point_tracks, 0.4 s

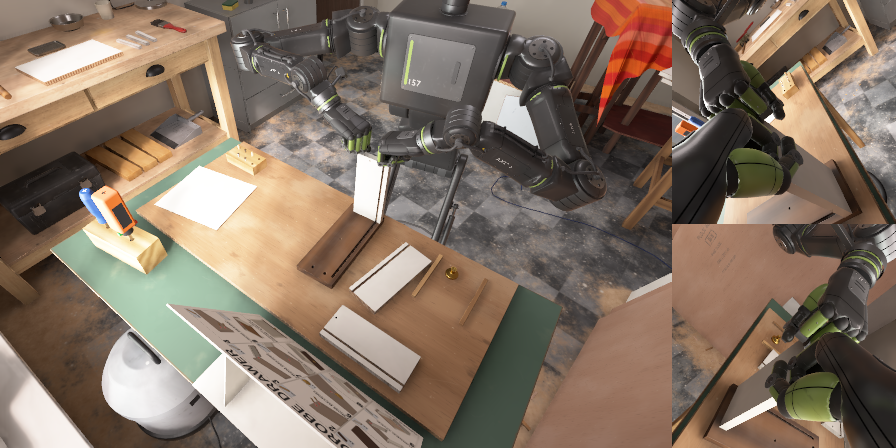R 55 -167 915, 11 77 63, 82 28 -50, 0, tips 35 65 102, 21 42 63, 5 40 64, -10 37 59, -22 37 55. L 126 -133 885, -20 60 77, 81 54 -21, 0, tips 35 -65 102, 20 -42 64, 5 -40 64, -10 -38 59, -22 -38 55. Base. Camera 1594, 1 -67 -74
0: (353.1, 109.3, 0.840)
1: (353.6, 155.1, 0.920)
2: (360.4, 156.6, 0.910)
3: (0.035, 0.065, 0.102)
4: (0.021, 0.042, 0.063)
5: (0.005, 0.040, 0.064)
6: (-0.010, 0.037, 0.059)
7: (-0.022, 0.037, 0.055)
10: (404.5, 127.9, 0.792)
11: (390.8, 170.1, 0.883)
12: (383.8, 165.9, 0.887)
13: (0.035, -0.065, 0.102)
14: (0.020, -0.042, 0.064)
15: (0.005, -0.040, 0.064)
16: (-0.010, -0.038, 0.059)
17: (-0.022, -0.038, 0.055)
base: (0.000, 0.000, 0.000)

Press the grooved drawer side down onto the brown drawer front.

0: (353.8, 117.9, 0.851)
1: (352.9, 160.6, 0.937)
2: (359.7, 162.6, 0.928)
3: (0.035, 0.066, 0.101)
4: (0.021, 0.042, 0.064)
5: (0.005, 0.041, 0.067)
10: (400.9, 134.7, 0.805)
11: (390.7, 175.8, 0.896)
12: (383.7, 171.9, 0.901)
14: (0.021, -0.042, 0.064)
15: (0.005, -0.042, 0.066)
17: (-0.021, -0.037, 0.055)
